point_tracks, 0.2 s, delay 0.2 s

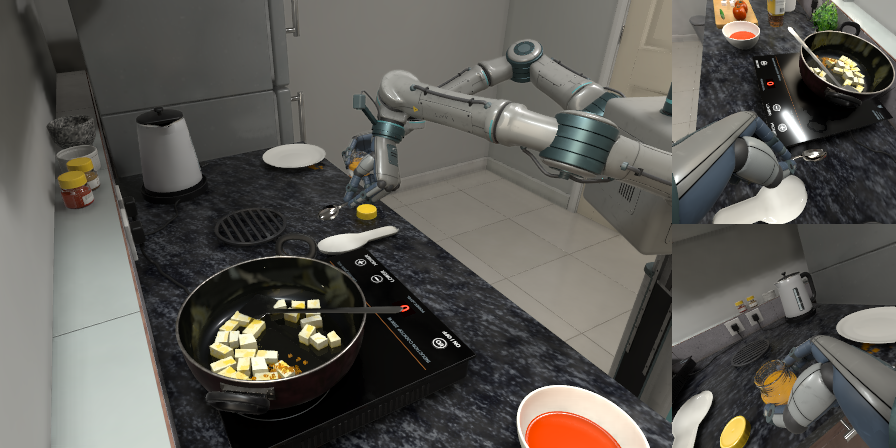R 62 -159 1272, -25 85 -46, -96 -14 26, 47, tips 15 15 122, 24 76 123, 6 77 123, -8 29 64, -17 31 56. L 31 -48 945, -66 62 43, -44 -77 46, 0, tips 16 -41 123, 17 -56 121, 6 -33 71, -8 -29 64, -17 -31 57. Camera 592, -3 -86 -50
0: (368.0, 128.7, 1.327)
1: (370.5, 164.4, 1.263)
2: (346.0, 161.7, 1.280)
3: (0.015, 0.015, 0.122)
4: (0.024, 0.076, 0.123)
5: (0.006, 0.077, 0.123)
6: (-0.008, 0.029, 0.064)
7: (-0.017, 0.031, 0.056)
10: (393.5, 157.0, 0.894)
11: (348.3, 194.7, 0.949)
12: (352.9, 202.3, 0.940)
13: (0.016, -0.041, 0.123)
14: (0.017, -0.056, 0.121)
15: (0.006, -0.033, 0.071)
16: (-0.008, -0.029, 0.064)
17: (-0.017, -0.031, 0.057)

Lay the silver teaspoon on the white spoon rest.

0: (367.9, 128.4, 1.327)
1: (367.8, 163.8, 1.265)
2: (348.6, 161.7, 1.279)
3: (0.018, 0.048, 0.111)
4: (0.022, 0.057, 0.120)
5: (0.005, 0.058, 0.117)
6: (-0.009, 0.029, 0.063)
10: (392.1, 173.1, 0.983)
11: (352.7, 210.6, 1.034)
12: (356.6, 216.9, 1.021)
13: (0.016, -0.051, 0.119)
14: (0.017, -0.049, 0.119)
15: (0.007, -0.032, 0.070)
17: (-0.016, -0.031, 0.057)
